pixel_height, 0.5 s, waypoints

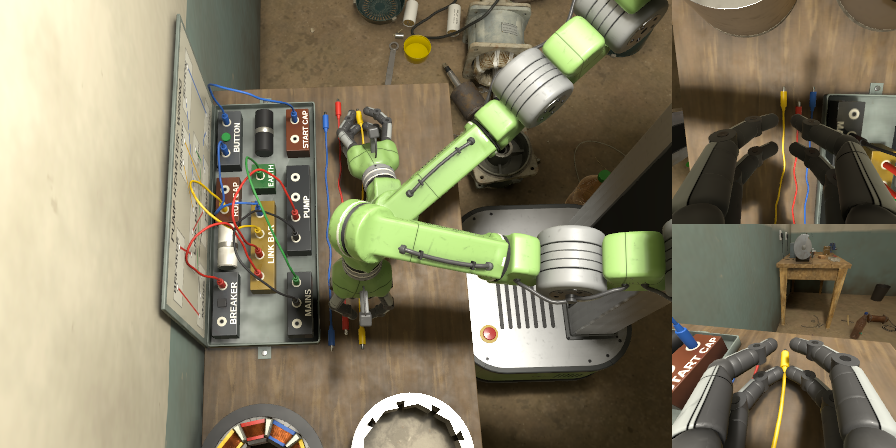R 25 1229 641, -18 37 91, 98 -1 20, 13, tips 18 -14 147, 18 14 147, -18 9 146, -18 -8 146. L 20 1176 272, 0 98 -18, -100 0 -3, 12, tips 18 14 147, 18 -14 147, -18 -14 146, -18 14 146. Base. Camera 1274, -2 94 33, 100 2 0

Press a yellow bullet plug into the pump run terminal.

R358118064441509493501i500500500m499489496r497509496 L361304094493500500501t500500500i500500500m500500501r500500500 B500500500
